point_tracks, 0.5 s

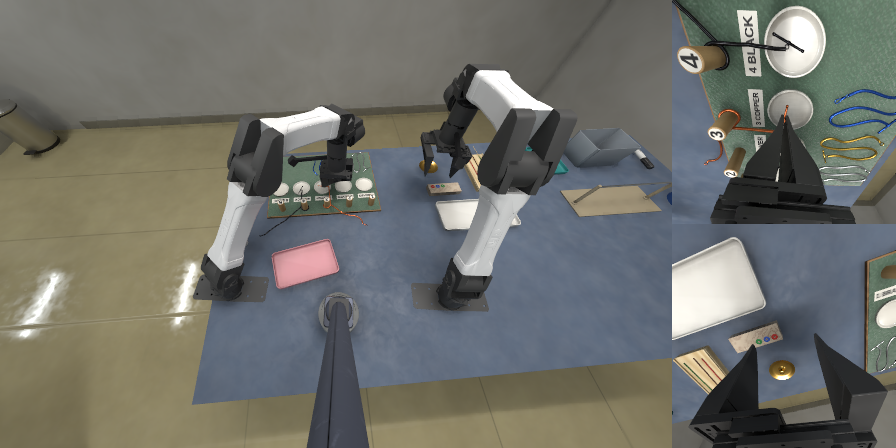R 314 -154 684, -4 55 84, -100 -6 -1, 75. L -43 -136 769, -1 52 86, 10 -85 51, 3. Camera 620, 0 -51 -86
0: (457.4, 138.6, 0.584)
1: (453.4, 173.3, 0.684)
2: (422.4, 171.5, 0.683)
10: (321.1, 156.4, 0.666)
11: (323.0, 180.8, 0.775)
12: (322.1, 185.9, 0.763)

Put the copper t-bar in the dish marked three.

0: (457.3, 138.6, 0.584)
1: (453.3, 173.3, 0.684)
2: (422.4, 171.6, 0.684)
10: (319.4, 157.1, 0.683)
11: (321.1, 181.5, 0.790)
12: (320.5, 185.8, 0.780)
